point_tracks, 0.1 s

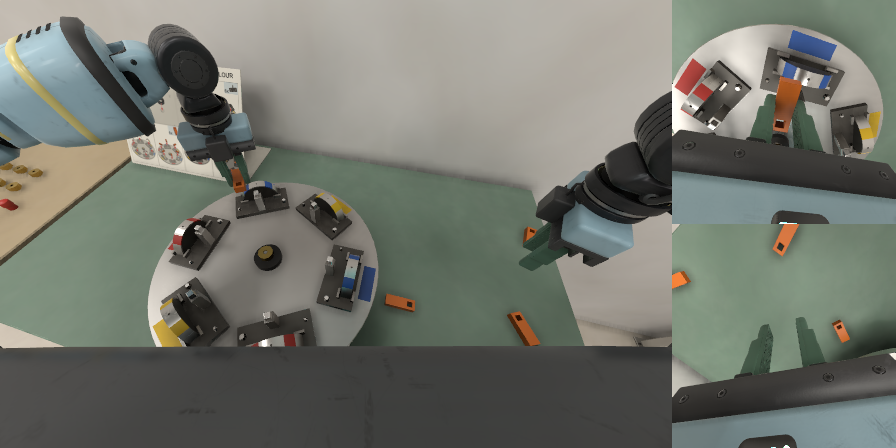R 311 46 354, 0 59 81, -57 67 -48, 29. L -206 -97 472, 0 59 81, 95 -25 19, 21. Base. Head 0 54. Camera 1315, 0 -59 -81
0: (605.4, 201.9, 0.257)
1: (534.0, 241.4, 0.366)
2: (529.4, 263.9, 0.343)
10: (212.0, 123.0, 0.374)
11: (247.0, 175.0, 0.475)
12: (227.1, 179.2, 0.468)
base: (0.000, 0.000, 0.000)
head: (-0.002, 0.944)

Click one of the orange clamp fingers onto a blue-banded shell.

0: (605.3, 201.9, 0.257)
1: (533.8, 241.4, 0.366)
2: (529.2, 263.9, 0.343)
10: (225.2, 121.8, 0.385)
11: (252.2, 174.0, 0.484)
12: (242.7, 175.7, 0.481)
